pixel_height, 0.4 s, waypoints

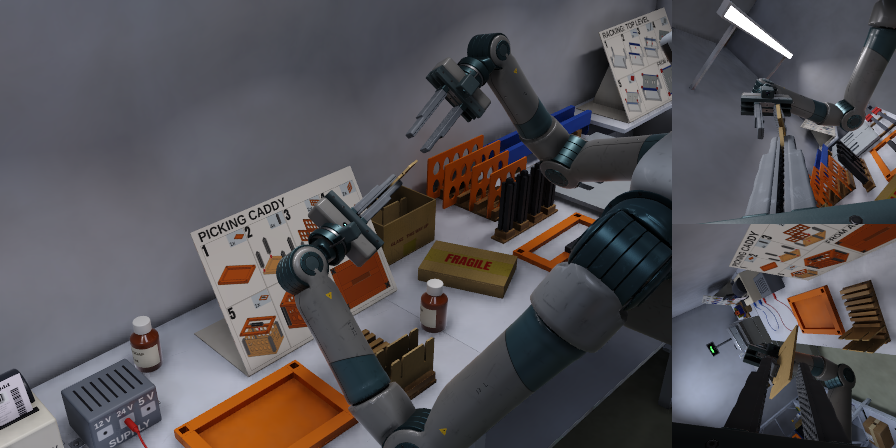R 149 590 1373, -60 46 -65, 69 71 -12, 30. L 86 623 1244, 62 -21 76, 69 62 -39, 3. Base. Camera 985, -1 49 87, 100 3 0

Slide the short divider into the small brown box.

R398155384485507496500 L392166392524502495497 B500500500
